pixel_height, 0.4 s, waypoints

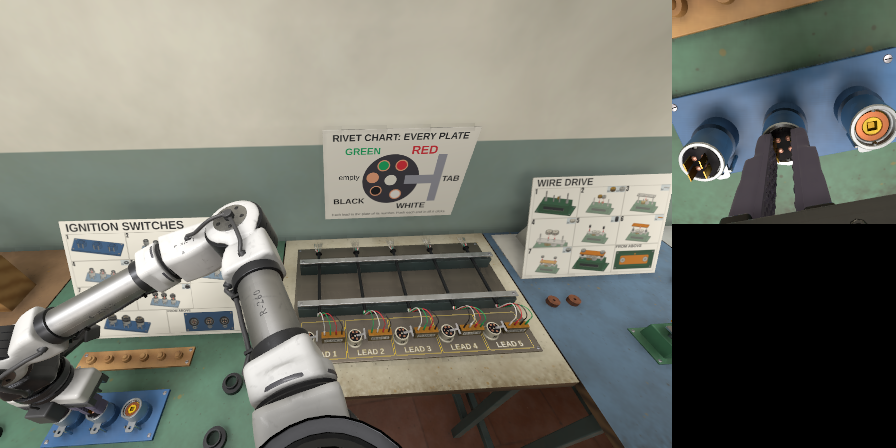R -467 613 164, -1 100 0, 100 1 6, 13. Base. Camera 677, 0 66 75, 100 0 0

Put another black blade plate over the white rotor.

R093405064500500500510 B500500500
